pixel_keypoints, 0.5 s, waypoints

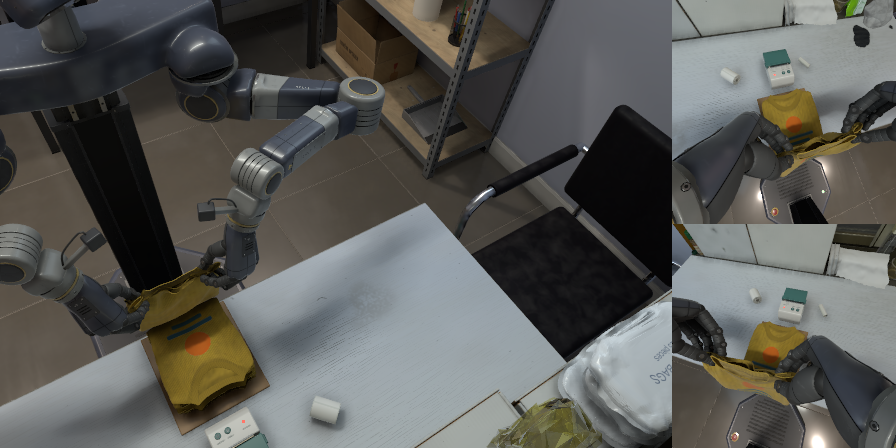R -353 140 939, 22 1 98, 45 89 -11, 3, tips 15 38 124, 22 55 125, 4 57 125, -12 51 122, -27 53 110. L -243 89 983, -73 31 60, -41 -91 -3, 3, tips 15 -39 124, 22 -57 125, 4 -57 125, -12 -52 122, -28 -54 109. Base. Camera 1070, 7 -59 -80

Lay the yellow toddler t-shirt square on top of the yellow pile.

R299761515328699509332713515t502512495i499493497m500497499r500500499l500500500 L444662518395651510398663514t502488495i499507497m499504498r500500500l500500500
